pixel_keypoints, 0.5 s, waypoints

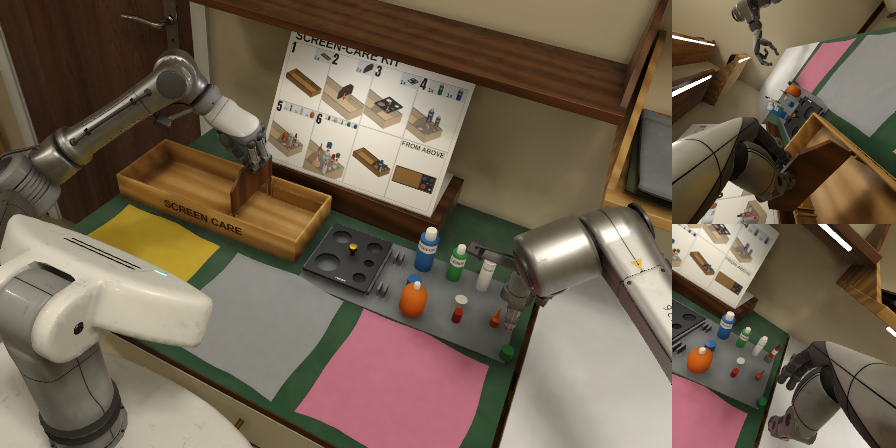R 276 129 835, -9 75 65, 54 -51 66, 45, tips 14 20 134, 26 81 135, 6 81 135, -11 43 71. L -175 -124 1126, 14 55 82, -90 -27 34, 0, tips 17 -42 134, 26 -58 135, 9 -58 136, -11 -47 60. Base. Camera 800, 9 -75 -65

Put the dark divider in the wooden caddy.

R703540501671643502684607498t500500500i500500500m500500500r500500500 L399357508411415507419419508t505467484i495517492m496519489r500501500 B500500500
